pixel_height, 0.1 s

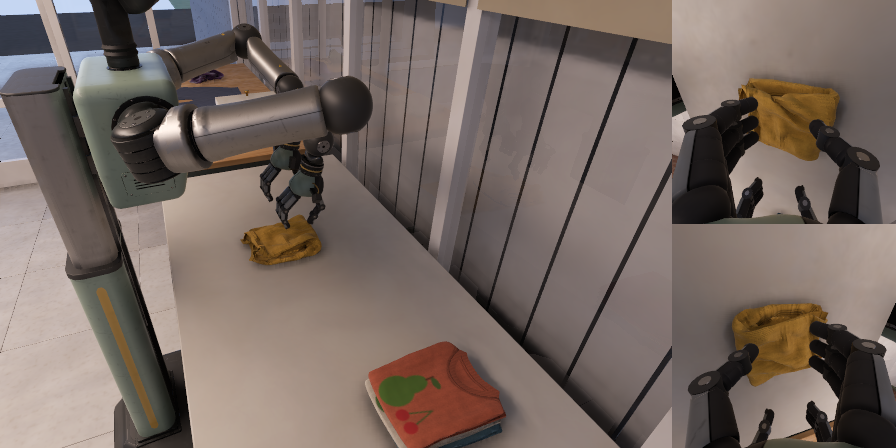R -100 625 972, -26 97 -4, -88 -25 -40, 59, tips 0 -39 145, 23 37 146, 0 38 147, -23 37 146. L -163 625 1112, -21 97 -16, 89 25 39, 59, tips 0 39 145, 23 -38 147, 0 -38 146, -23 -38 146. Base. Camera 754, 0 55 83, 100 -1 0

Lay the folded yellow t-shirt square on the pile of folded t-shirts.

R305217124499500501501t500499500i500500500m500500500r500500500 L288193125500500501501t500501501i500500500m500500500r500500500 B500500500
